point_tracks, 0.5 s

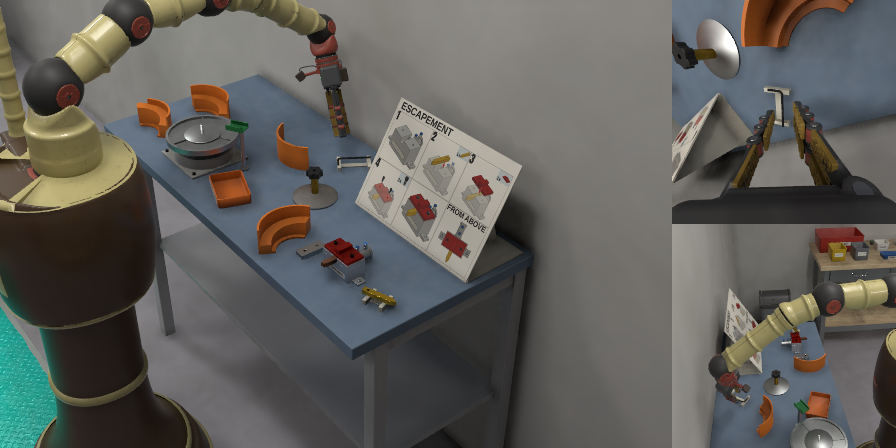R 15 -263 2602, 21 95 23, -7 -22 97, 30. Base. Camera 1380, -1 -82 -58
0: (331.4, 85.4, 2.575)
1: (341.1, 129.1, 2.578)
2: (339.8, 126.9, 2.626)
base: (0.000, 0.000, 0.000)

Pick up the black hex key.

0: (333.2, 91.2, 2.576)
1: (343.2, 134.6, 2.584)
2: (342.1, 132.6, 2.624)
